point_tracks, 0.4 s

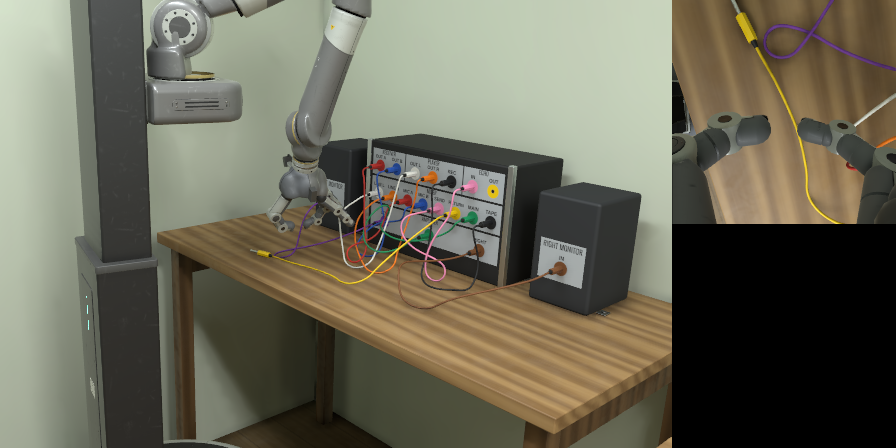R -92 8 1813, -11 80 59, 90 -16 39, 22, tips 0 -24 158, 30 124 157, 0 22 161, -30 125 157. Camera 599, 3 -96 -27
0: (301.7, 185.8, 1.742)
1: (289.5, 227.8, 1.805)
2: (305.5, 225.0, 1.821)
3: (0.000, -0.024, 0.158)
4: (0.030, 0.124, 0.157)
5: (0.000, 0.022, 0.161)
6: (-0.030, 0.125, 0.157)

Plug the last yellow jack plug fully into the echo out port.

0: (284.1, 189.2, 1.818)
1: (272.6, 233.3, 1.863)
2: (286.0, 229.2, 1.890)
